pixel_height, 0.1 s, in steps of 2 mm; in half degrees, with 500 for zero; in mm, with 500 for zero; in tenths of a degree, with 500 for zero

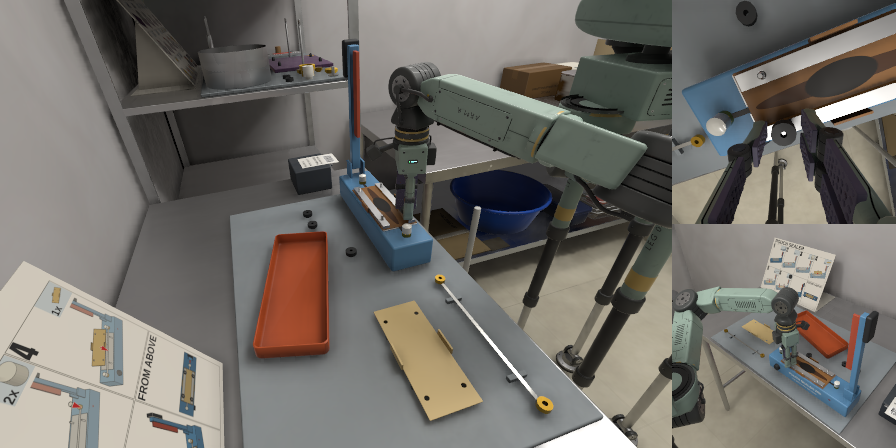R 130 374 625, 0 100 0, 7 0 100, 34. Base. Camera 1281, -3 55 84, 100 6 0

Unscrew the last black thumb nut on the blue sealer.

R406205453500555500500
